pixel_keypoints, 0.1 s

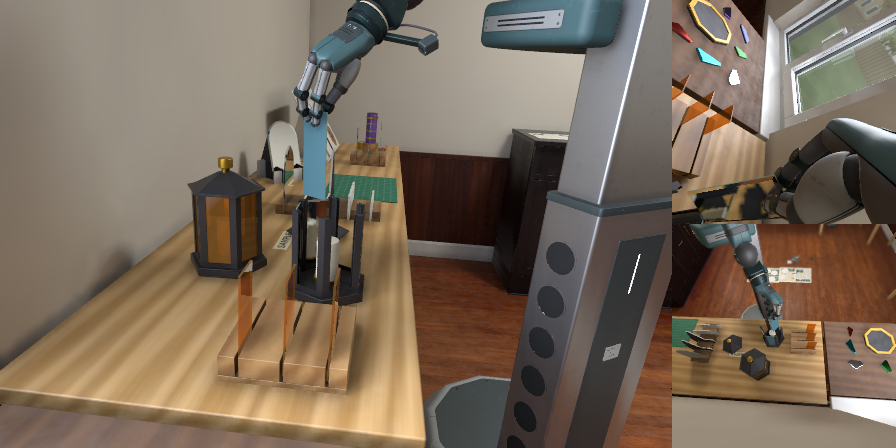R -29 -158 680, -35 83 44, -61 16 -78, 0, tips 15 40 123, 21 51 125, 4 50 125. Base. Camera 1123, 5 -94 -33

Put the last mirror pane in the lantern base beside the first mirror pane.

R509214500484337500475337500t506541473i497471482m502483490 B515500511
